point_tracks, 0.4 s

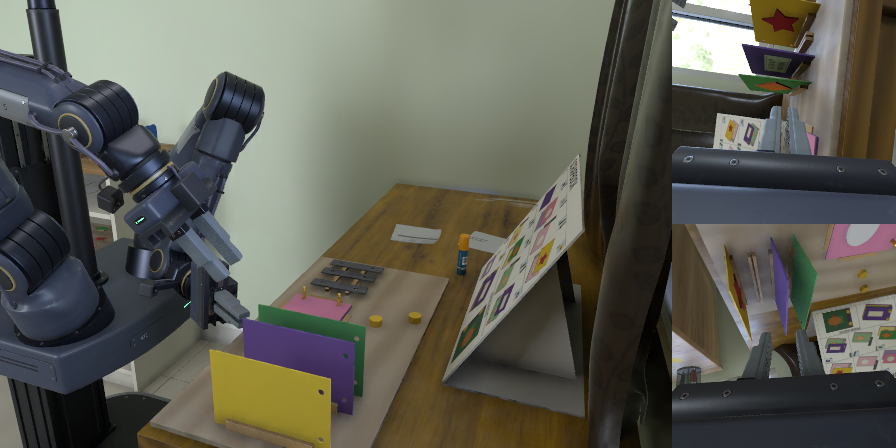R -139 48 708, 59 76 27, 29 -52 81, 26. L -151 146 897, 66 33 -68, -10 93 35, 6. Base. Camera 510, 1 -94 -35
0: (158.2, 186.5, 0.676)
1: (215.0, 272.2, 0.690)
2: (231.6, 251.1, 0.727)
10: (201.3, 285.3, 0.979)
11: (238.9, 323.0, 0.902)
12: (239.6, 308.8, 0.893)
base: (0.000, 0.000, 0.000)

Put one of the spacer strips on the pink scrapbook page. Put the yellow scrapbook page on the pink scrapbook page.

0: (138.5, 200.0, 0.689)
1: (188.2, 287.3, 0.679)
2: (209.4, 270.9, 0.719)
10: (213.0, 247.8, 0.971)
11: (237.6, 296.1, 0.892)
12: (237.4, 282.1, 0.877)
